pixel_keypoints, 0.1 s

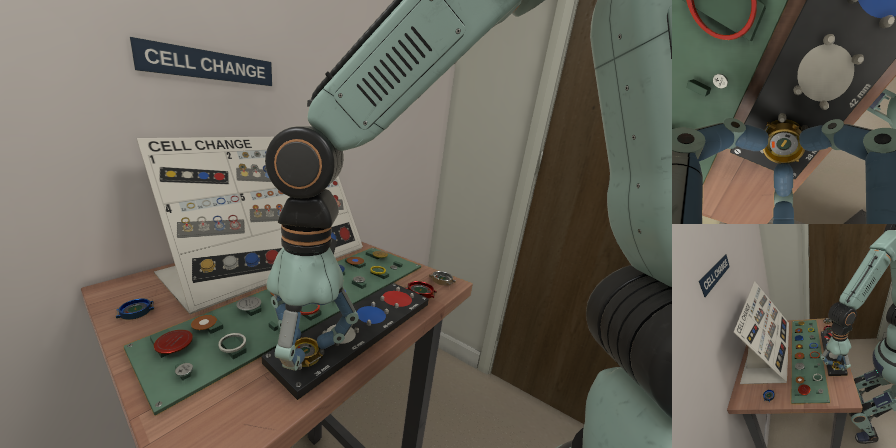R -41 168 418, -4 95 31, 69 25 -68, 32, tips 0 -24 132, 20 12 133, -21 12 133. Base. Camera 1179, 3 -95 -31

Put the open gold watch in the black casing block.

R470566502460675490477695514t500505498i493497496m508496495 B500500500
